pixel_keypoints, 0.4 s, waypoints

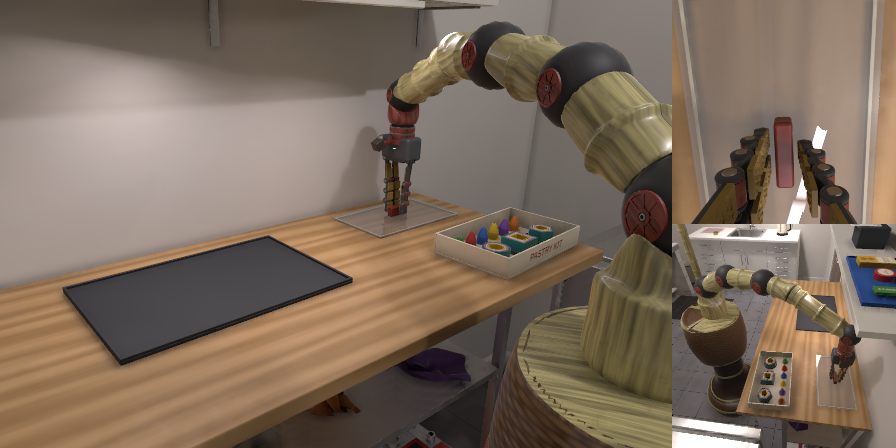R 160 -50 1384, -2 94 33, 65 26 -72, 25. Base. Camera 446, 2 -94 -33

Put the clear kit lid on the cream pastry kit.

R563404501556470496564474505 B500500500
